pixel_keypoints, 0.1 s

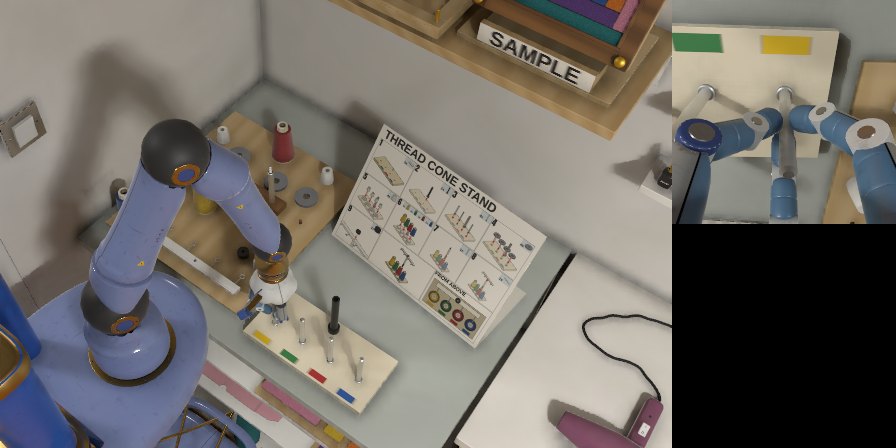R -126 175 1554, -4 57 82, -43 -75 50, 8, tips 0 -10 146, 11 6 146, -11 6 146. Base. Camera 1439, 4 -59 -80

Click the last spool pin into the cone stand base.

R437578497442632496435613498t500497500i502501500m498502500 B500500500
